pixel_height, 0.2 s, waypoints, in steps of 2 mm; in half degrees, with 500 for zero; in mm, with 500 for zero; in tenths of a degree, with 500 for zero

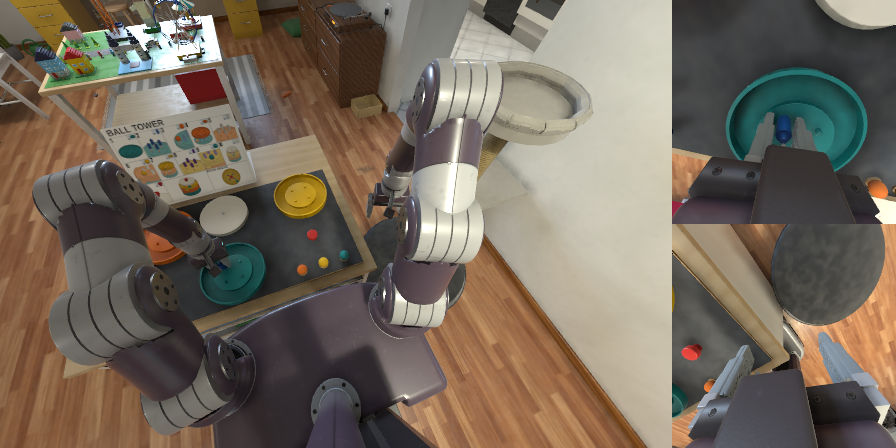R 158 647 419, 0 100 0, 100 0 -7, 94. L -376 747 280, 0 100 -1, 88 0 47, 29. Base. Camera 1569, 0 86 51, 100 0 0

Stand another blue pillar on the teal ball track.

R384212461 L219263418500500500500 B500500500
